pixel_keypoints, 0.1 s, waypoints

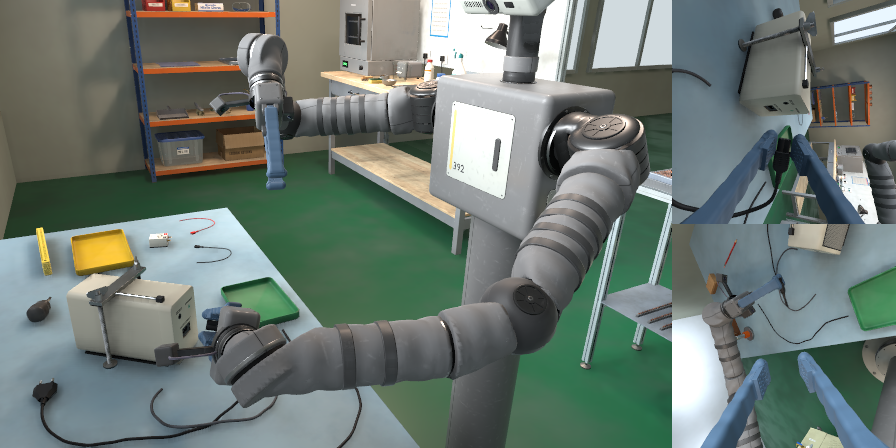R -106 -86 953, 13 94 -31, -14 33 93, 36. L -197 163 855, -43 -1 90, 16 -99 6, 18. Camera 591, 1 -93 -38

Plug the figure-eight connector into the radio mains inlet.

R404395483402459452407488448 L406683489373640474373658480
